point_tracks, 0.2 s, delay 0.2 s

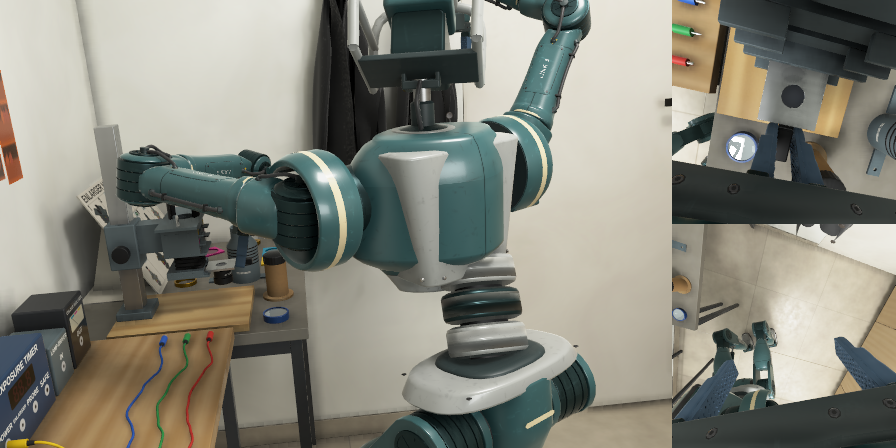R 247 -351 1453, 7 96 27, 82 -21 53, 110. L -206 78 1407, -16 95 25, -7 -27 96, 15. Base. Camera 562, -7 -96 -27
0: (443.9, 10.1, 1.420)
1: (423.6, 68.8, 1.419)
2: (466.0, 63.9, 1.487)
10: (246.7, 205.8, 1.377)
11: (240.5, 256.3, 1.425)
12: (239.4, 261.5, 1.390)
base: (0.000, 0.000, 0.000)

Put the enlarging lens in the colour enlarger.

0: (443.7, 10.2, 1.420)
1: (423.4, 68.8, 1.419)
2: (465.9, 63.9, 1.487)
10: (238.7, 206.3, 1.377)
11: (232.9, 257.6, 1.420)
12: (231.9, 261.5, 1.393)
